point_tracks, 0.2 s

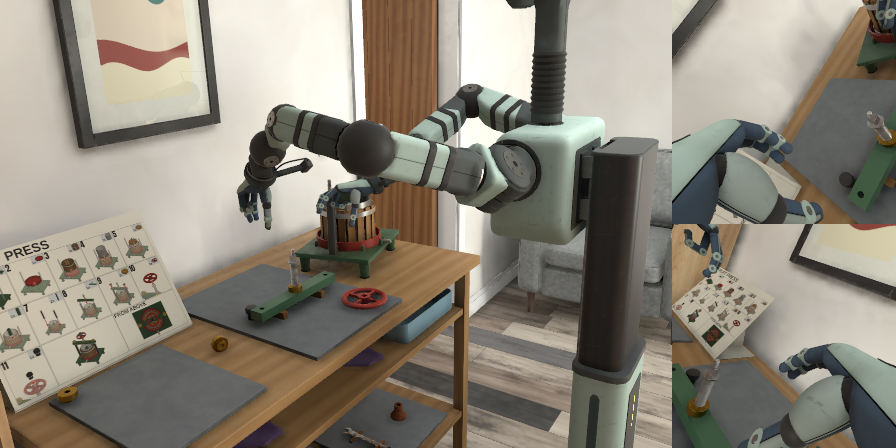R 0 -20 1517, -39 91 -10, -92 -38 11, 75, tips 13 -4 105, 20 81 105, 6 85 105, -8 34 56. L -163 -8 1306, 8 93 36, 58 25 -77, 52, tips 12 -7 105, 20 -71 105, 6 -72 105, -8 -34 55. Base. Camera 643, -5 -95 -30
0: (353.8, 171.5, 1.528)
1: (352.5, 222.3, 1.512)
2: (317.7, 207.8, 1.522)
3: (0.013, -0.004, 0.105)
4: (0.020, 0.081, 0.105)
5: (0.006, 0.085, 0.105)
6: (-0.008, 0.034, 0.056)
10: (252.2, 165.4, 1.263)
11: (267.5, 223.5, 1.278)
12: (251.1, 215.2, 1.334)
13: (0.012, -0.007, 0.105)
14: (0.020, -0.071, 0.105)
15: (0.006, -0.072, 0.105)
16: (-0.008, -0.034, 0.055)
base: (0.000, 0.000, 0.000)

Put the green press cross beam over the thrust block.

0: (346.3, 188.2, 1.524)
1: (340.8, 238.0, 1.510)
2: (313.4, 226.1, 1.528)
3: (0.013, 0.006, 0.104)
4: (0.020, 0.074, 0.105)
5: (0.006, 0.074, 0.105)
10: (255.0, 187.5, 1.281)
11: (272.9, 242.5, 1.310)
12: (254.5, 232.2, 1.362)
14: (0.020, -0.072, 0.105)
15: (0.006, -0.071, 0.105)
16: (-0.008, -0.033, 0.055)
